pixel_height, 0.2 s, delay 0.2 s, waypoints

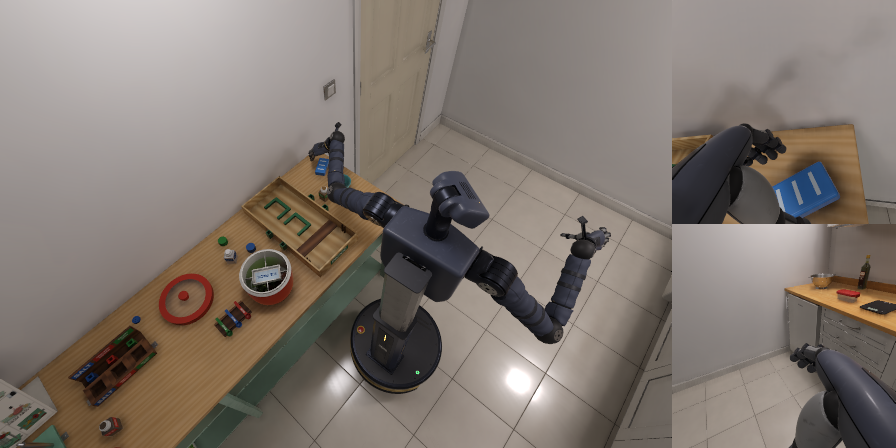R 930 1267 757, 6 74 67, 99 -12 5, 96, tips 15 -26 115, 21 120 115, 4 120 117, -12 120 113, -28 117 92. L -147 1410 1369, 4 99 17, 98 0 -22, 80, tips 15 1 124, 21 -95 126, 4 -94 125, -12 -95 121, -28 -96 107. Base. Camera 1501, -4 84 55, 100 5 0

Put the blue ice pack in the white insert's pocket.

R581231234500500500500t500500500i500500501m500500500r499500501l500500500 L321156086500500500501t500500500i500500500m500500500r500500500 B500500500
